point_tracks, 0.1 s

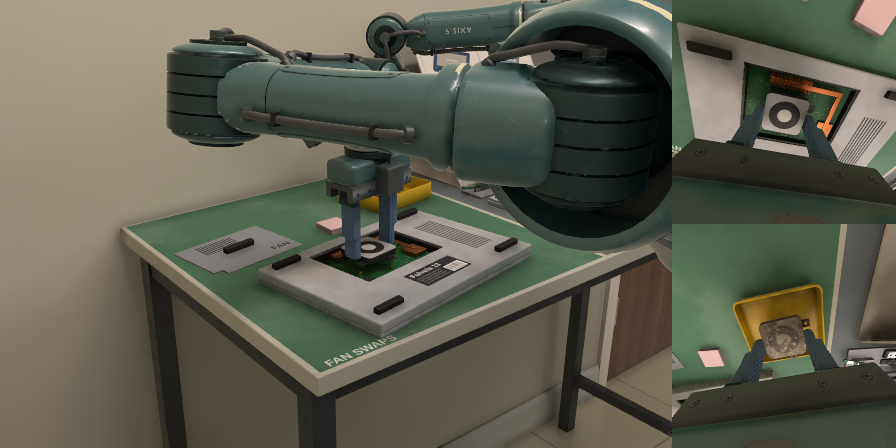R 83 -100 1249, 2 93 36, 71 -27 65, 54. L 45 23 997, 2 93 37, 71 -27 65, 54. Base. Camera 425, -2 -93 -36
0: (386.2, 90.0, 1.206)
1: (370.2, 167.4, 1.225)
2: (400.3, 157.8, 1.274)
10: (368.5, 152.7, 0.953)
11: (387.8, 232.7, 1.021)
12: (349.3, 249.1, 0.973)
base: (0.000, 0.000, 0.000)

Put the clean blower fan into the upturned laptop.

0: (386.2, 89.9, 1.206)
1: (371.2, 167.0, 1.227)
2: (399.3, 158.1, 1.272)
10: (369.1, 157.1, 0.954)
11: (386.6, 237.0, 1.022)
12: (350.7, 252.5, 0.976)
